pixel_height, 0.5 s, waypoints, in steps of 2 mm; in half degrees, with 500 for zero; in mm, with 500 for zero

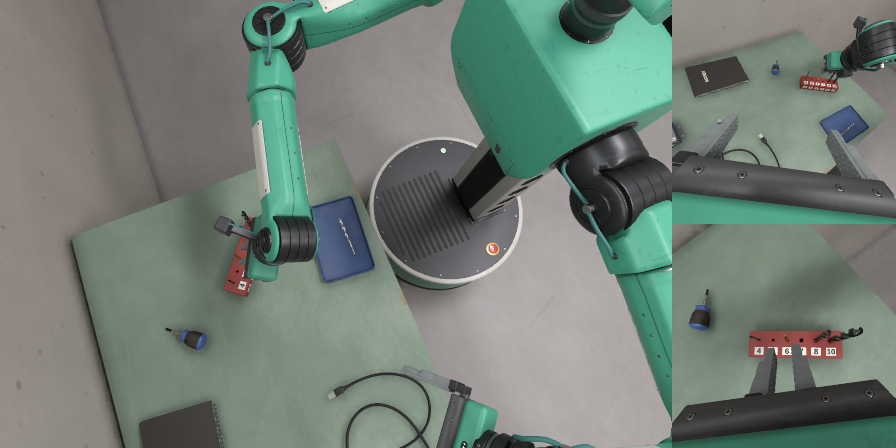R -170 849 160, -50 87 5, 9 0 100, 19. L 94 657 -104, -72 64 28, 34 -2 94, 110. Camera 1820, 1 97 25, 100 -1 0

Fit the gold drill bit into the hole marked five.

R235255464500499500500 L399415582500500500500
